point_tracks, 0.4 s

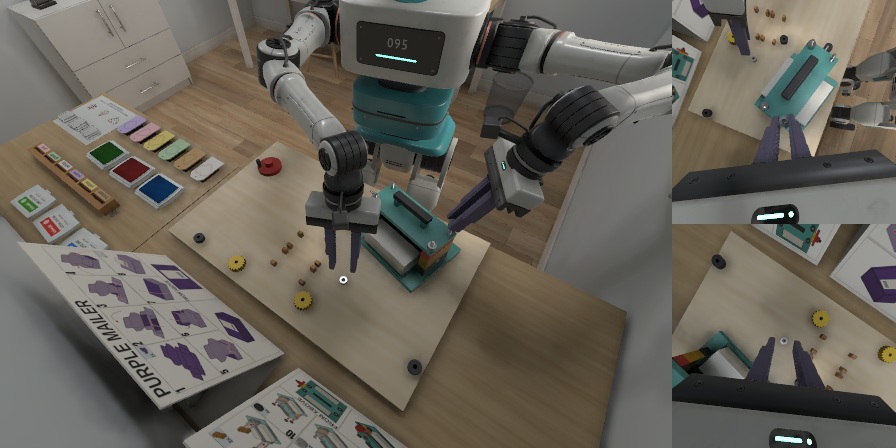R 15 83 650, 1 74 67, -98 -13 17, 34. L 238 -7 610, -32 52 79, 12 -81 58, 16. Base. Camera 681, -5 -59 -81
0: (342.2, 219.8, 0.570)
1: (354.7, 264.3, 0.646)
2: (329.8, 260.4, 0.655)
10: (500.6, 181.9, 0.515)
11: (454.4, 212.5, 0.620)
12: (456.2, 226.9, 0.600)
base: (0.000, 0.000, 0.000)

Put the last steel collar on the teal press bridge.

0: (341.9, 231.2, 0.600)
1: (353.6, 272.1, 0.676)
2: (329.8, 268.3, 0.685)
10: (499.9, 185.6, 0.520)
11: (454.3, 218.4, 0.621)
12: (455.2, 226.4, 0.609)
